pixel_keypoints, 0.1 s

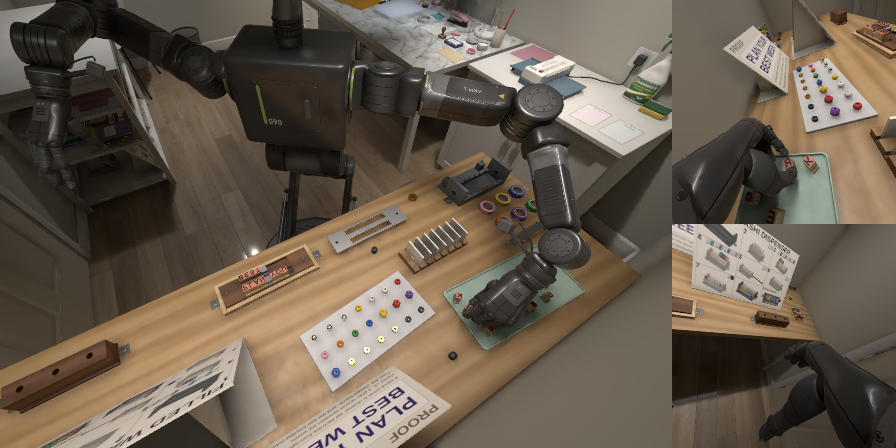R -547 -131 657, 0 59 81, -15 80 -58, 96, tips 15 -12 123, 21 106 124, 4 106 125, -13 107 122, -28 104 102. L 305 189 680, -22 47 86, 65 -58 48, 10, tips 15 -29 124, 15 -65 126, 7 -44 74, -10 -40 66, -22 -39 59. Base. Camera 694, 0 -59 -81

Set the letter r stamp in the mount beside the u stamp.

R208337500t500500500i500500500r500500500 L669603505636615507629633502t500500500i500500500m500500500r500500499l500500500 B500500500
